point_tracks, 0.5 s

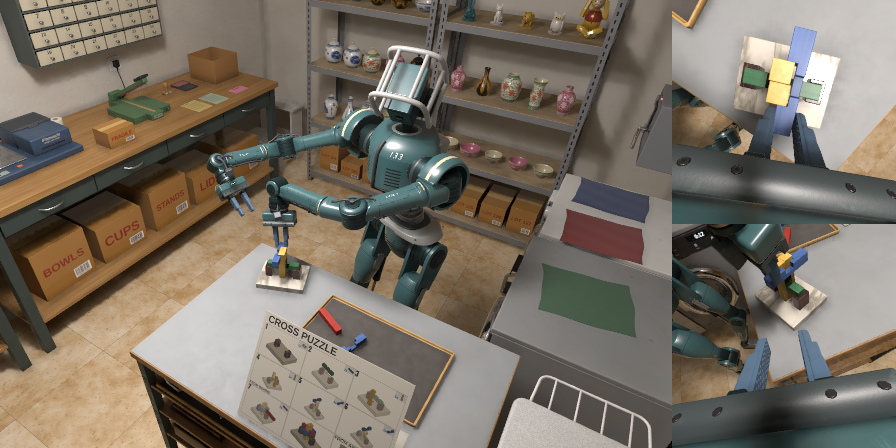R -327 -50 1730, 55 83 -7, -69 40 -60, 34. L -191 70 1669, 3 94 35, -99 -3 17, 21. Base. Camera 1177, 3 -81 -59
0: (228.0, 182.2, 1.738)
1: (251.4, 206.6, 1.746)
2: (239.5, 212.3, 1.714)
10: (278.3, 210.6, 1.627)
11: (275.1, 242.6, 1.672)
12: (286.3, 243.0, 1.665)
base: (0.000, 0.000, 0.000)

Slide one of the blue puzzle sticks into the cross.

10: (279.4, 218.0, 1.644)
11: (279.0, 249.5, 1.687)
12: (284.4, 249.8, 1.684)
base: (0.000, 0.000, -0.001)
